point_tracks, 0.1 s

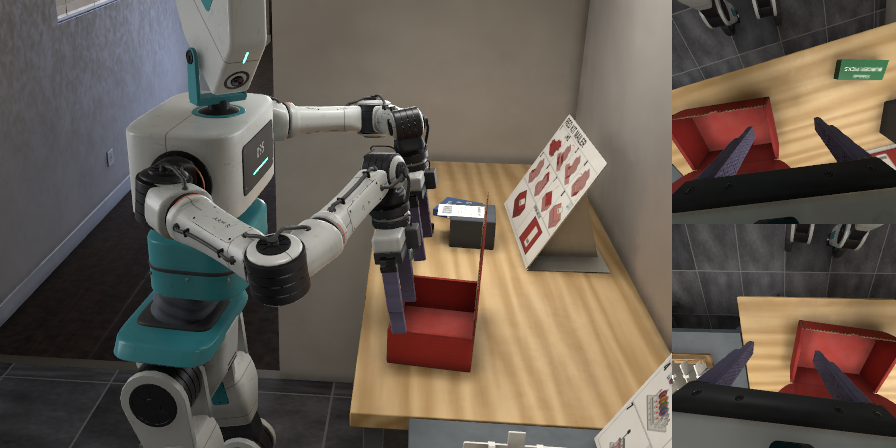R 120 152 1460, 16 93 34, 22 -37 90, 110. L 182 39 1734, 16 92 35, 22 -38 90, 110. Base. Camera 830, 1 -92 -38
0: (393.7, 246.9, 1.419)
1: (397.2, 327.0, 1.401)
2: (408.1, 292.9, 1.519)
10: (414.4, 188.2, 1.692)
11: (425.6, 229.8, 1.792)
12: (418.1, 254.7, 1.675)
base: (0.000, 0.000, 0.000)

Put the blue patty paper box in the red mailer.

0: (393.8, 246.9, 1.419)
1: (397.3, 327.1, 1.401)
2: (408.0, 292.9, 1.519)
10: (415.5, 186.7, 1.701)
11: (425.9, 227.9, 1.802)
12: (420.1, 252.8, 1.685)
